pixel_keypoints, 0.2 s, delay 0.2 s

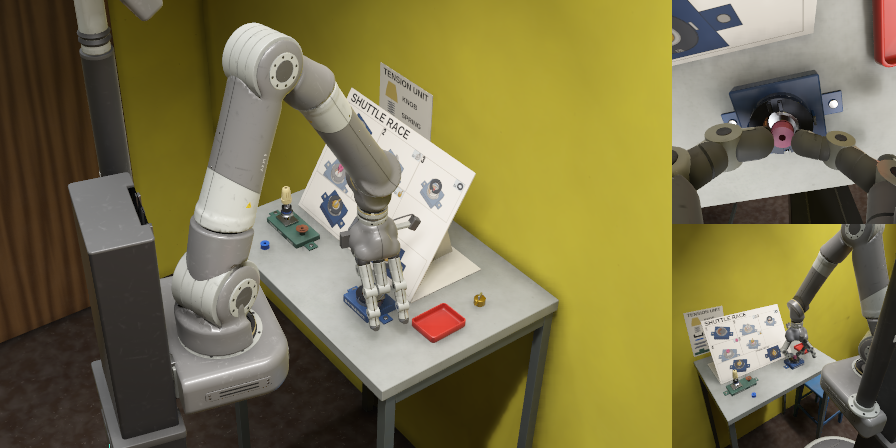R 70 128 2114, 0 80 60, 33 56 -76, 13, tips 0 -20 158, 30 101 174, 0 16 160, -30 100 174. Camera 2263, 0 -80 -60

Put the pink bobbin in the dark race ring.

R535527502532593500535601505t500502499i500500500m500496498r500500500
